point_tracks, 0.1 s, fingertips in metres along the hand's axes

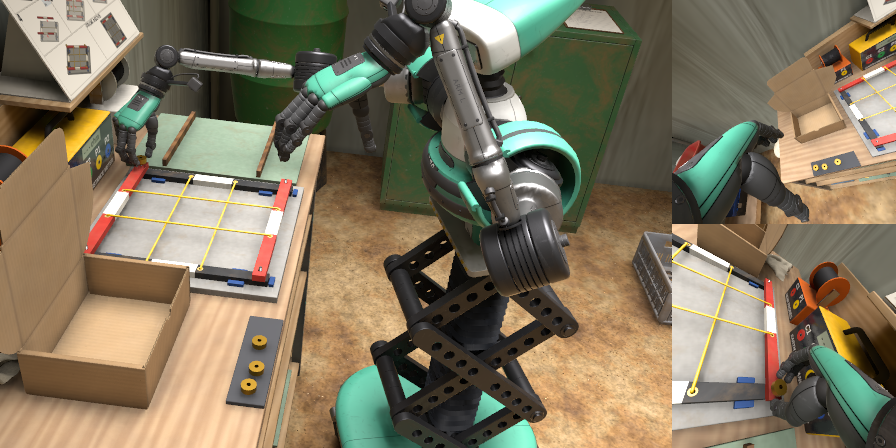R -431 -150 1570, -9 83 55, -55 42 -72, 30, tips 14 24 125, 24 69 125, 7 70 125, -10 40 66, -21 39 59. L -12 -105 945, -9 83 55, 98 -2 20, 96, tips 15 12 123, 21 -106 124, 4 -106 125, -13 -107 122, -28 -104 102. Base. Camera 1701, 9 -83 -55
0: (136.4, 105.0, 1.504)
1: (148.2, 151.0, 1.588)
2: (131.3, 159.0, 1.552)
3 thumb: (0.014, 0.024, 0.125)
4 index: (0.024, 0.069, 0.125)
5 middle: (0.007, 0.070, 0.125)
6 ring: (-0.010, 0.040, 0.066)
7 little: (-0.021, 0.039, 0.059)
10: (334.2, 57.4, 0.879)
11: (368.3, 143.7, 0.956)
12: (282.6, 143.8, 0.934)
13 thumb: (0.015, 0.012, 0.123)
14 index: (0.021, -0.106, 0.124)
15 middle: (0.004, -0.106, 0.125)
16 ring: (-0.013, -0.107, 0.122)
17 little: (-0.028, -0.104, 0.102)
base: (0.000, 0.000, 0.000)

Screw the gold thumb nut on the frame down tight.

0: (136.1, 104.9, 1.503)
1: (146.7, 150.5, 1.589)
2: (132.3, 159.6, 1.549)
3 thumb: (0.015, 0.024, 0.125)
6 ring: (-0.010, 0.041, 0.066)
10: (334.2, 57.5, 0.879)
11: (368.4, 143.8, 0.956)
12: (282.7, 143.9, 0.933)
